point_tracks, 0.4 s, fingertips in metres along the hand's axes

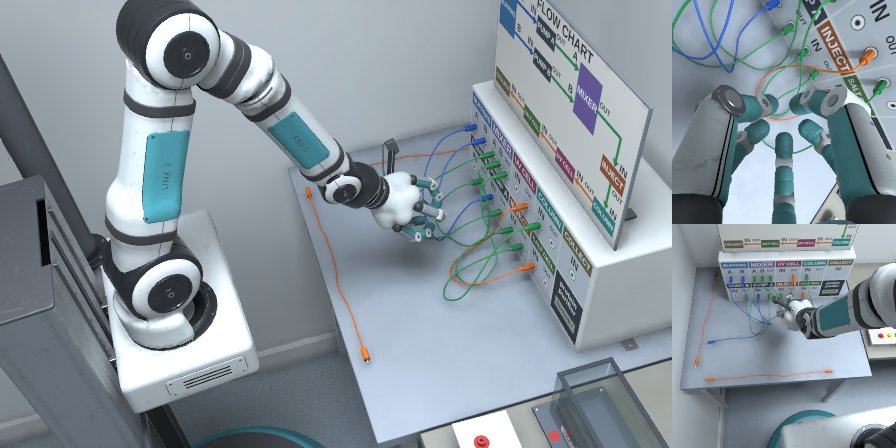R 174 -18 1371, 69 23 69, 37 71 -60, 28, tips 0 -22 147, 21 -7 146, 13 18 147, -13 18 147, -21 -7 147. Camera 1170, -10 -69 -72
0: (387.0, 196.8, 1.288)
1: (422.2, 204.3, 1.386)
2: (433.6, 222.5, 1.356)
3 thumb: (0.000, -0.022, 0.147)
4 index: (0.021, -0.007, 0.146)
5 middle: (0.013, 0.018, 0.147)
6 ring: (-0.013, 0.018, 0.147)
7 little: (-0.021, -0.007, 0.147)

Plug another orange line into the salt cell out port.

0: (360.3, 180.1, 1.337)
1: (383.8, 192.3, 1.447)
2: (399.6, 205.7, 1.419)
5 middle: (0.013, 0.018, 0.146)
6 ring: (-0.013, 0.018, 0.146)
7 little: (-0.021, -0.006, 0.146)
